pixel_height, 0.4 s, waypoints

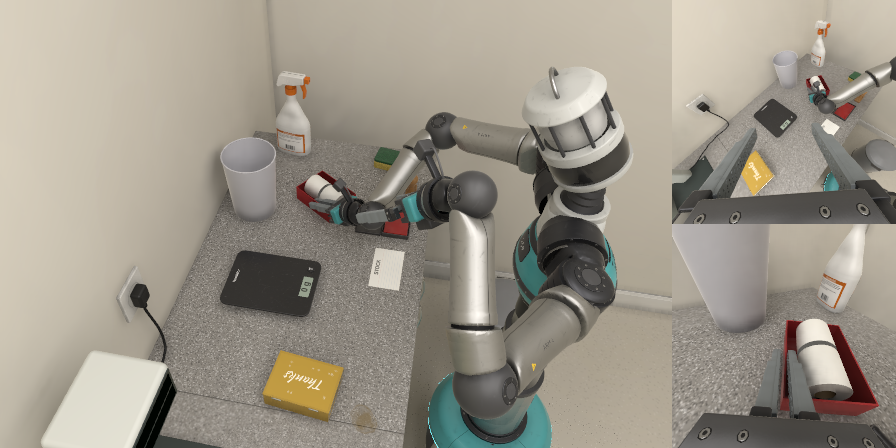R -48 1113 1125, -61 46 64, 72 -1 70, 9. L 87 725 721, -47 68 56, 81 9 58, 80. Camera 1152, 0 73 69, 100 -1 0

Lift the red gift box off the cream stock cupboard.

R315203039500500500493 L382208427
